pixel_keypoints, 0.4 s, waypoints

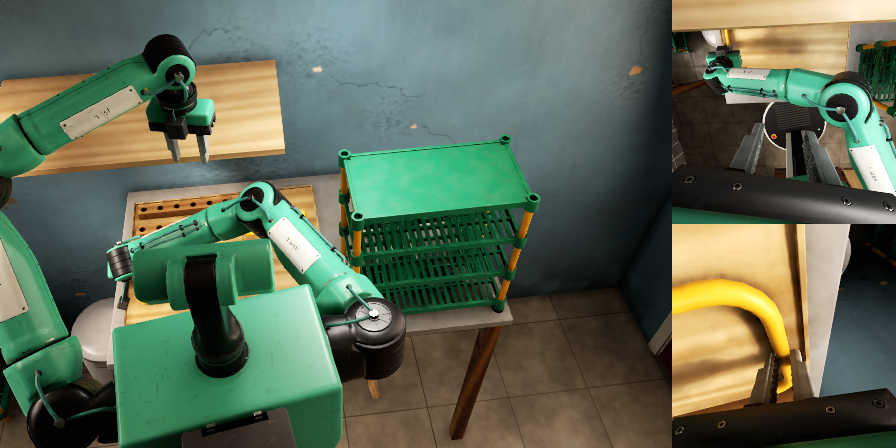R -515 127 1669, -16 18 97, -99 4 -17, 14. L -277 -132 1216, -1 65 76, 100 8 -5, 44. Base. Camera 1363, 0 -66 -75

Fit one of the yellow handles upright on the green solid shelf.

R308532421319540426310540428 L343321500 B500500500
